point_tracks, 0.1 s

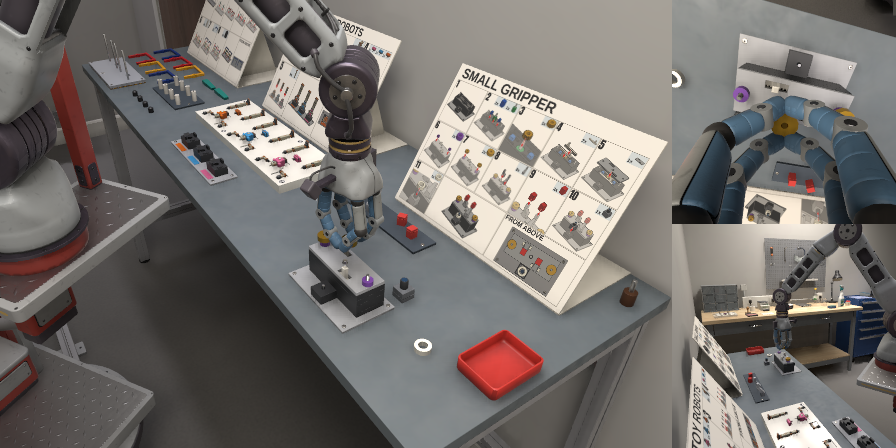R 21 20 863, 1 82 58, -74 -38 56, 0, tips 18 -4 147, 18 7 147, -18 5 147, -18 -6 147. Camera 619, 0 -83 -56
0: (348.9, 168.7, 0.794)
1: (353.6, 238.3, 0.858)
2: (343.9, 233.3, 0.869)
3: (0.018, -0.004, 0.147)
4: (0.018, 0.007, 0.147)
5: (-0.018, 0.005, 0.147)
6: (-0.018, -0.006, 0.147)

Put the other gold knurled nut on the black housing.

0: (366.5, 183.4, 0.762)
1: (370.8, 253.5, 0.828)
2: (358.7, 249.9, 0.835)
3: (0.018, 0.005, 0.142)
4: (0.018, -0.007, 0.140)
5: (-0.018, -0.009, 0.140)
6: (-0.018, 0.009, 0.140)
